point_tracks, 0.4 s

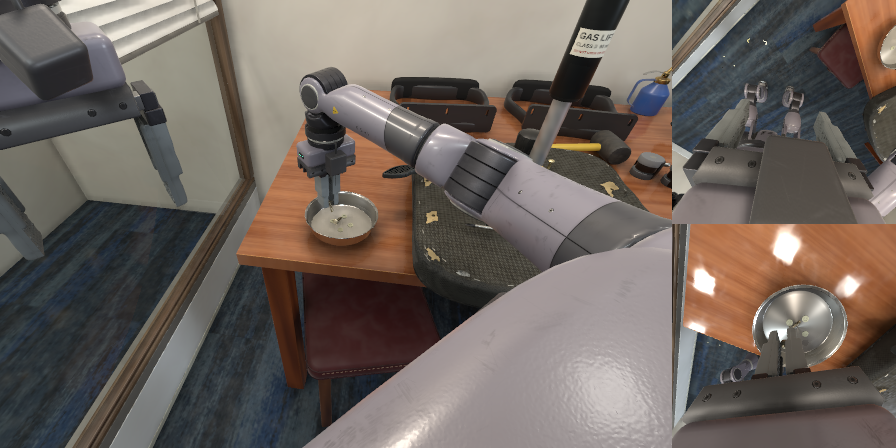R -16 -52 677, 2 76 65, 87 -33 37, 11. L -182 -12 271, 0 74 67, 81 -39 44, 94. Camera 492, 0 -75 -67
0: (324.9, 141.3, 0.599)
1: (320.0, 199.3, 0.671)
2: (333.9, 194.5, 0.683)
10: (8.8, 42.4, 0.191)
11: (177.7, 183.7, 0.296)
12: (17.8, 238.2, 0.246)

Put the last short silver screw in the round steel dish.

0: (325.1, 146.4, 0.606)
1: (322.6, 202.4, 0.680)
2: (331.6, 199.3, 0.687)
10: (8.5, 42.4, 0.191)
11: (177.6, 183.8, 0.296)
12: (17.6, 238.3, 0.246)
